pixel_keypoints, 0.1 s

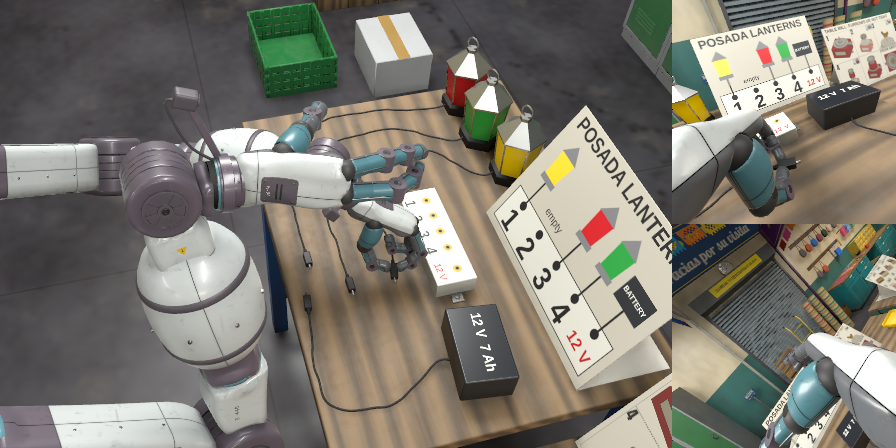R 34 -107 891, 58 -47 67, 81 45 -38, 119, tips 21 -14 152, 30 130 154, 6 130 154. L 112 87 1413, 8 85 51, -99 11 -4, 0, tips 24 -41 133, 27 -71 135, 9 -54 83. Base. Camera 1164, 1 -64 -76

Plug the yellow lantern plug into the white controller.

R467431500t500500500i500500500m500500500 L558470481559541496566541494t501495498i502507496m500500497 B500500500
